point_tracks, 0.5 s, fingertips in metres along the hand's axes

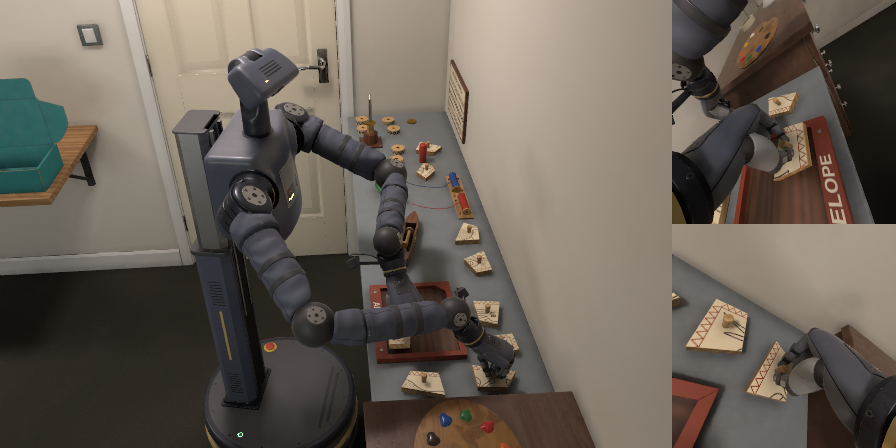R 374 353 1491, 5 82 57, 99 5 -16, 1, tips 15 35 124, 16 57 126, 7 45 62, -10 43 56, -22 42 51. L 159 261 1587, 6 84 54, -32 -50 81, 0, tips 15 -36 123, 16 -59 124, 7 -45 63, -10 -42 56, -22 -41 51. Base. Camera 1976, -5 -82 -57
0: (498.0, 335.6, 1.422)
1: (488.7, 371.6, 1.492)
2: (497.6, 372.4, 1.489)
3 thumb: (0.015, 0.035, 0.124)
4 index: (0.016, 0.057, 0.126)
5 middle: (0.007, 0.045, 0.062)
6 ring: (-0.010, 0.043, 0.056)
7 little: (-0.022, 0.042, 0.051)
10: (397.8, 289.5, 1.522)
11: (396.7, 324.3, 1.595)
12: (399.9, 329.4, 1.578)
13 thumb: (0.015, -0.036, 0.123)
14 index: (0.016, -0.059, 0.124)
15 middle: (0.007, -0.045, 0.063)
16 ring: (-0.010, -0.042, 0.056)
17 little: (-0.022, -0.041, 0.051)
base: (0.000, 0.000, 0.000)

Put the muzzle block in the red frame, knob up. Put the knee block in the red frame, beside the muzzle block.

0: (498.1, 335.6, 1.422)
1: (488.8, 371.6, 1.492)
2: (497.5, 372.3, 1.489)
3 thumb: (0.018, 0.047, 0.120)
4 index: (0.018, 0.045, 0.122)
6 ring: (-0.010, 0.043, 0.055)
7 little: (-0.021, 0.041, 0.051)
10: (397.5, 296.0, 1.532)
11: (396.0, 330.3, 1.605)
12: (399.1, 335.3, 1.589)
13 thumb: (0.015, -0.044, 0.121)
14 index: (0.017, -0.051, 0.121)
16 ring: (-0.011, -0.042, 0.056)
17 little: (-0.021, -0.041, 0.051)
